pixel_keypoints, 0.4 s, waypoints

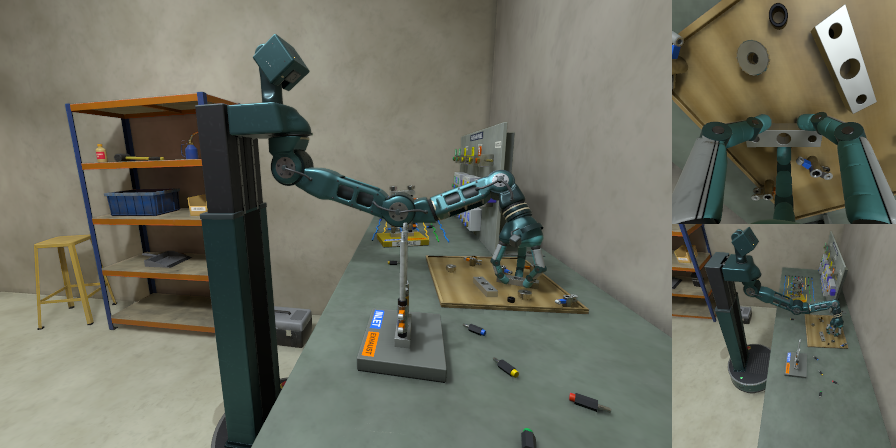R 461 138 810, 3 98 21, -39 -18 90, 37, tips 0 -26 153, 23 13 152, -24 14 153. Base. Camera 342, -3 -98 -20

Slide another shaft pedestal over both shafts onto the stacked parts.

R683511500686583509672575491t500504499i495497499m506496497
